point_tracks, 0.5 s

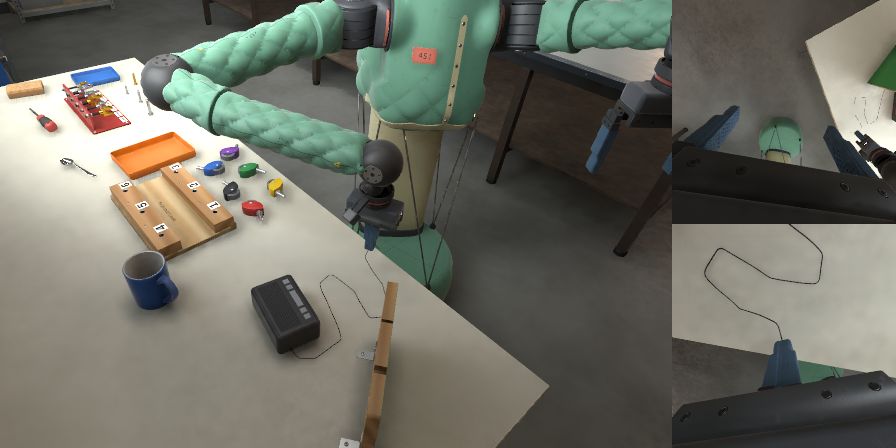R 75 43 976, -3 75 66, -91 -30 29, 0. L 450 -90 677, -4 75 66, -100 -2 -4, 110. Camera 744, 4 -75 -66
0: (374.4, 199.3, 0.896)
1: (373.7, 244.0, 0.973)
2: (365.1, 241.2, 0.979)
10: (675.1, 87.9, 0.598)
11: (590.3, 162.3, 0.675)
12: (674.0, 164.1, 0.680)

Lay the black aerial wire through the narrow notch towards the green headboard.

0: (372.3, 193.2, 0.835)
1: (373.3, 239.7, 0.915)
2: (365.2, 235.6, 0.924)
10: (675.2, 87.8, 0.598)
11: (590.5, 162.3, 0.675)
12: (674.1, 164.1, 0.680)
